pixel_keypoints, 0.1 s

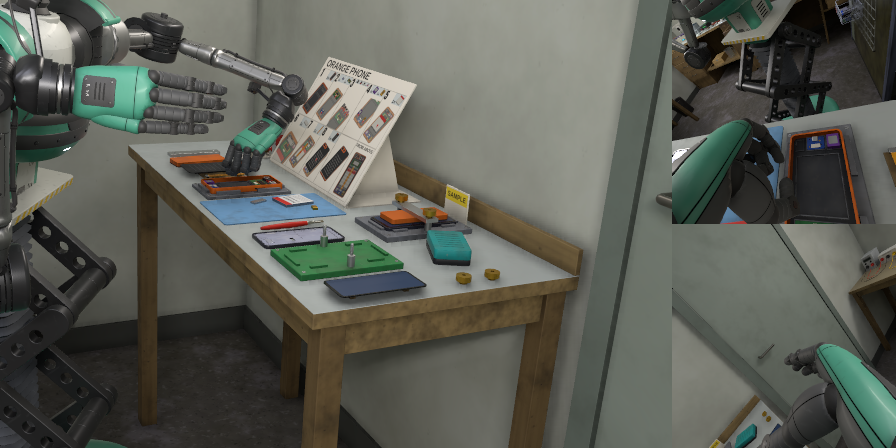R -191 -166 1079, 58 -2 81, 81 15 -57, 96, tips 15 -12 123, 21 106 124, 4 106 125, -13 107 122, -28 104 102. L -208 -103 1876, -22 89 41, 63 -19 75, 9, tips 17 -30 106, 18 -65 108, 6 -44 75, -10 -40 67, -21 -39 60. Camera 1354, 7 -95 -31

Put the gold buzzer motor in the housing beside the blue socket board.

R272285500316298500381306500 L425353495420429493414433495t501500500i500501500m500500500r500500499l500499499
